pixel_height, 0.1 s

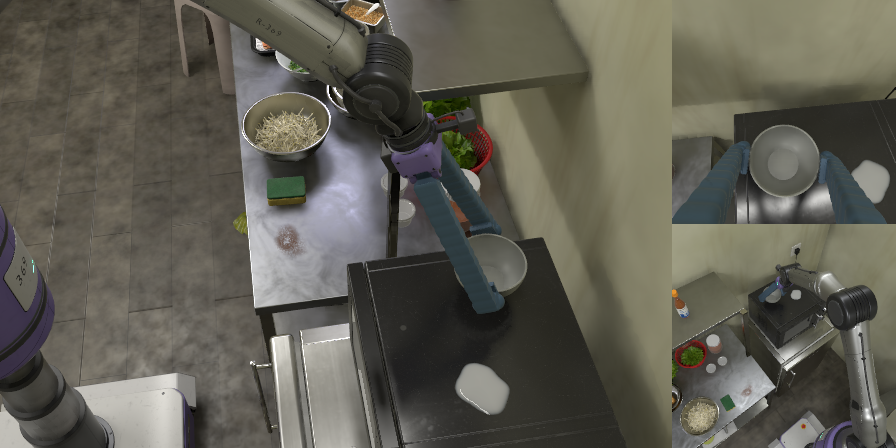R 206 983 707, 43 90 -5, -11 0 -99, 115. Camera 1402, -3 78 63, 100 4 0

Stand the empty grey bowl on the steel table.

R482249444500499500491
